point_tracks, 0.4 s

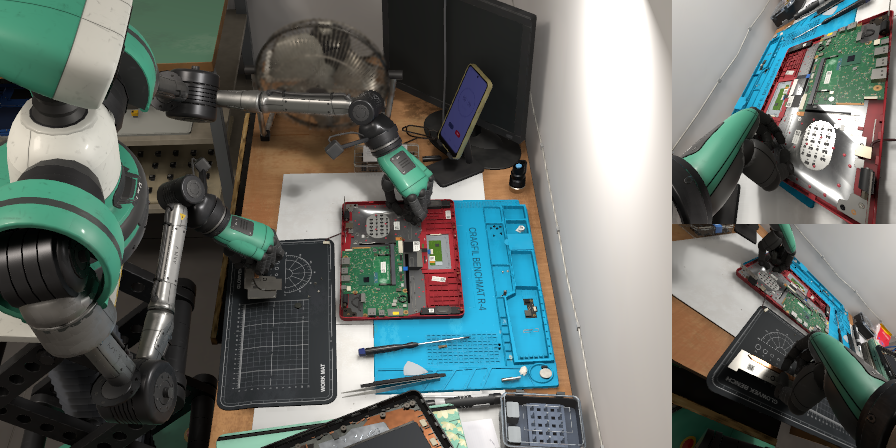R -136 79 1718, 5 73 68, 100 -2 -4, 0, tips 17 36 106, 19 54 109, 7 45 63, -10 42 56, -22 42 51. L 128 -10 1821, 7 73 68, -69 -46 57, 2, tips 17 -35 106, 18 -59 108, 6 -44 74, -10 -40 66, -22 -39 60. Base. Camera 1246, -6 -73 -68
0: (250.0, 218.2, 1.636)
1: (251.7, 268.4, 1.719)
2: (263.1, 268.2, 1.718)
3: (0.017, 0.036, 0.106)
4: (0.019, 0.054, 0.109)
5: (0.007, 0.045, 0.063)
6: (-0.010, 0.042, 0.056)
7: (-0.022, 0.042, 0.051)
10: (402.7, 167.9, 1.740)
11: (399.7, 215.1, 1.827)
12: (408.2, 220.4, 1.815)
13: (0.017, -0.035, 0.106)
14: (0.018, -0.059, 0.108)
15: (0.006, -0.044, 0.074)
16: (-0.010, -0.040, 0.066)
17: (-0.022, -0.039, 0.060)
base: (0.000, 0.000, 0.000)

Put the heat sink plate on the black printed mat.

0: (251.6, 224.4, 1.646)
1: (253.1, 274.0, 1.728)
2: (264.5, 273.7, 1.728)
3: (0.018, 0.044, 0.102)
4: (0.021, 0.047, 0.103)
6: (-0.011, 0.042, 0.056)
7: (-0.021, 0.041, 0.051)
10: (402.7, 170.0, 1.743)
11: (399.0, 216.7, 1.831)
12: (408.1, 222.4, 1.818)
14: (0.017, -0.061, 0.111)
15: (0.006, -0.043, 0.074)
17: (-0.021, -0.039, 0.060)
